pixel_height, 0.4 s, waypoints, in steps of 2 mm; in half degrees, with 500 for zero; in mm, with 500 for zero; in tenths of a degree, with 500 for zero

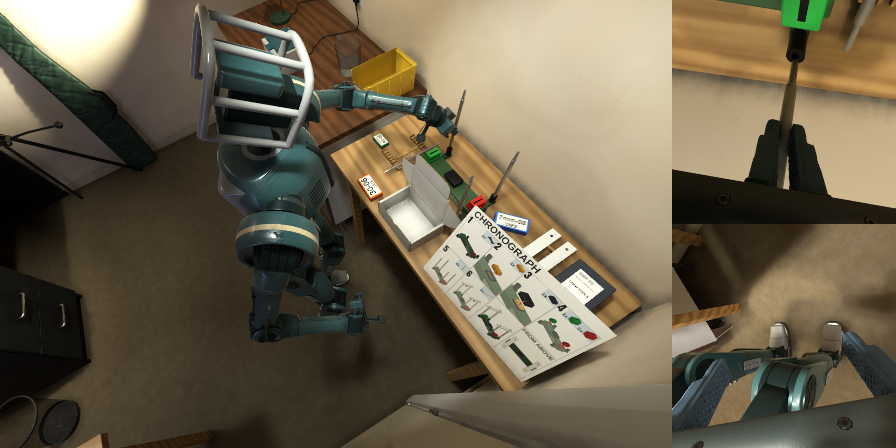R -61 1271 301, 11 90 43, 13 41 -90, 104. L 313 930 863, 60 77 22, -36 0 93, 10. Base. Camera 1896, -12 87 47, 99 13 0

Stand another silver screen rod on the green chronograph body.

L452131480500500500490 B500500500
